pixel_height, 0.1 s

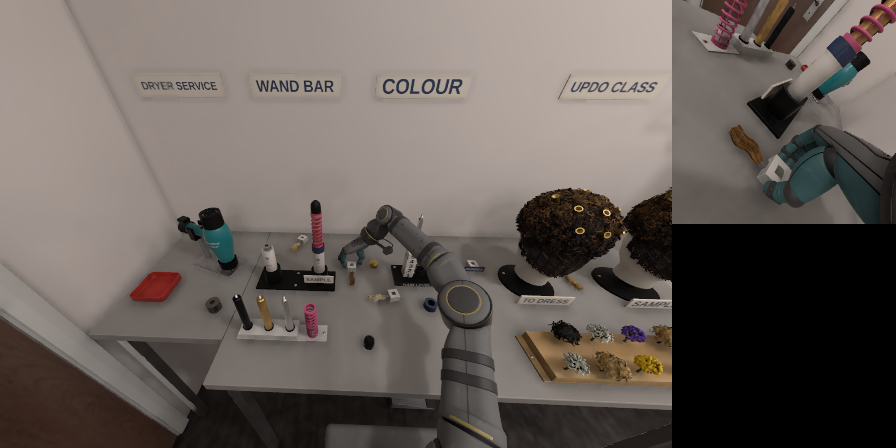R 54 559 548, 0 100 0, -100 0 0, 25, tips 13 21 104, 18 58 105, 4 59 105. Base. Camera 577, 0 58 82, 100 0 0

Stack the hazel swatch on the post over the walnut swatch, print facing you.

R351260036500500500485t501511497i499491498m500496499
